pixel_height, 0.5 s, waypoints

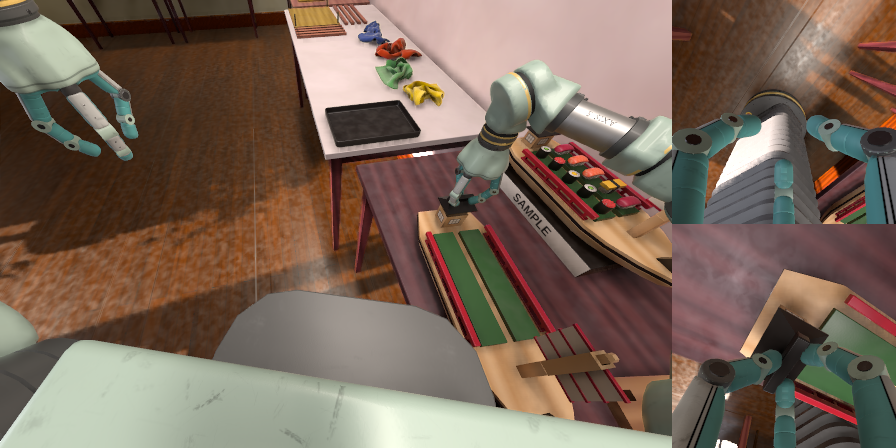R 302 432 396, 2 100 -1, 14 -1 -99, 23, tips 0 -10 146, 20 13 147, -20 13 146. L -340 228 320, 0 100 0, 20 0 98, 46, tips 0 31 146, 27 -16 147, -26 -16 147. Base. Camera 586, 0 81 59, 100 0 0

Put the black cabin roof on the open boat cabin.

R461196151500500500485t500512494i496490497m504490497 L113141358500501500499t500500500i500500500m500500500 B500500500
